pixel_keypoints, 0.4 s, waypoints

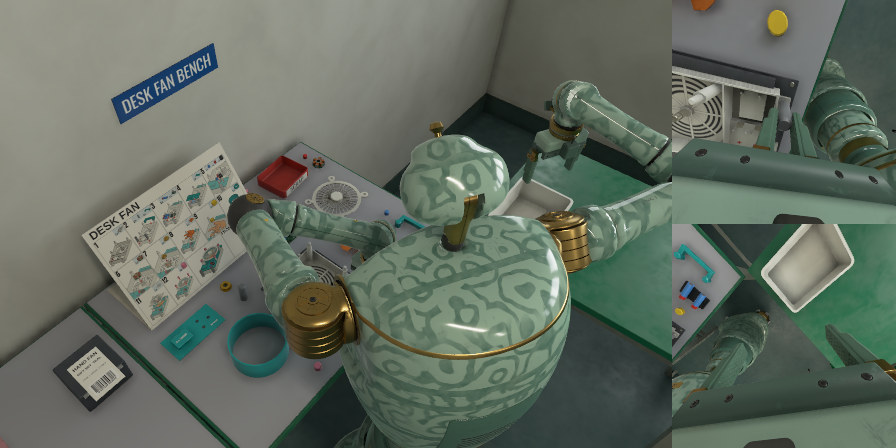R 514 -128 1332, 1 66 76, 93 -28 23, 110. L 93 172 1387, 1 67 75, 77 47 -43, 19. Base. Camera 1231, 0 -65 -76

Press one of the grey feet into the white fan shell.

R724362500 L538561506540608507531599504 B500500500
